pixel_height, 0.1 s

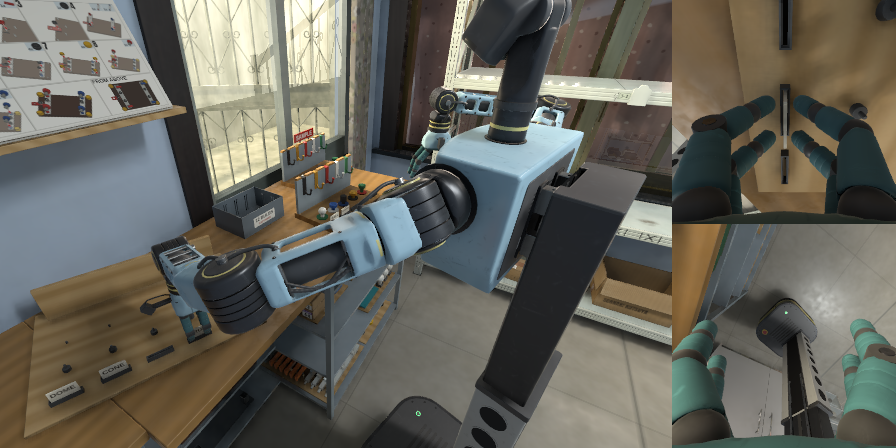R 311 405 995, 0 100 0, 100 0 2, 112, tips 19 -66 131, 19 66 131, -19 66 131, -19 -66 131. L -337 633 553, 1 100 0, -57 0 82, 15, tips 19 16 131, 19 -15 131, -19 -16 131, -19 15 131. Base. Camera 676, 0 52 86, 100 0 0

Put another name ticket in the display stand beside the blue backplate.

R431171271i500500500m500500500r500500500 L196328040500500501500i500500500r500501500 B500500500
